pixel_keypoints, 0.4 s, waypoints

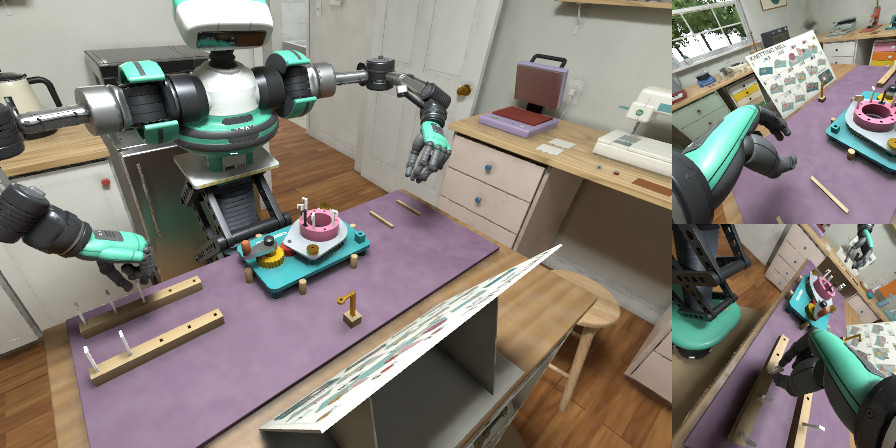R -369 106 643, -4 83 56, 77 -33 55, 3, tips 15 34 124, 16 60 126, 7 43 74, -9 40 66, -21 39 59. L 189 -122 855, -41 88 25, -22 -36 90, 31, tips 15 -24 124, 23 -69 125, 6 -70 125, -10 -40 66, -22 -39 60. Base. Camera 558, 4 -82 -57

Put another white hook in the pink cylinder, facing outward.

R280504500295587503306581498t500505500i501492500m500500500r500499499l500500500 L599355500570421504581429496t500500500m500499500r500500500l500500500 B500500500
